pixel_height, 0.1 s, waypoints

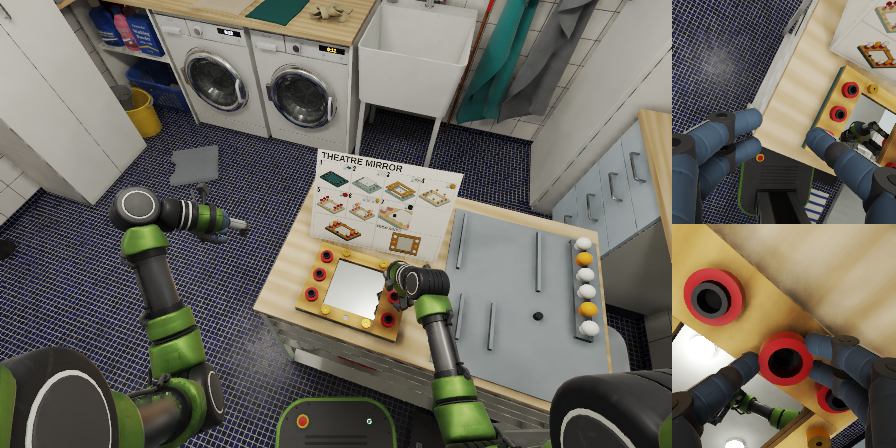R 170 909 339, 1 100 -2, 46 -2 -89, 32, tips 0 -25 145, 12 23 146, -12 24 147. L -249 681 407, 19 94 28, 98 -21 5, 32, tips 0 25 146, 12 -24 147, -12 -24 146. Base. Head 0 57. Camera 967, 0 84 54, 100 0 0

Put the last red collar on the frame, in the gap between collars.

R394295052500500500486t500504498i500498500m500496499 L231233286500499501499t500500500i500500500m500500500 B500500500 E496499
